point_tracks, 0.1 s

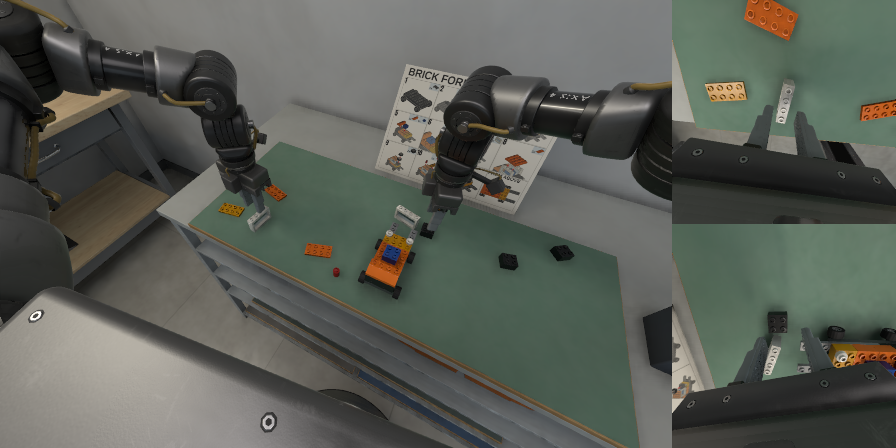R 228 -17 641, -1 63 78, -20 76 -61, 46. L -199 -49 663, 0 62 78, 83 44 -35, 29. Base. Head 19 52. Camera 585, 0 -62 -78
0: (448.7, 177.1, 0.547)
1: (431.6, 205.5, 0.661)
2: (432.0, 226.5, 0.621)
10: (239.7, 163.7, 0.569)
11: (260.5, 207.1, 0.654)
12: (245.8, 198.7, 0.671)
base: (0.000, 0.000, 0.000)
head: (0.336, 0.902)

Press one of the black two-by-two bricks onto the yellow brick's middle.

0: (448.5, 179.2, 0.558)
1: (434.3, 207.1, 0.671)
2: (430.2, 226.9, 0.633)
10: (239.5, 163.8, 0.569)
11: (260.4, 207.2, 0.654)
12: (245.7, 198.8, 0.671)
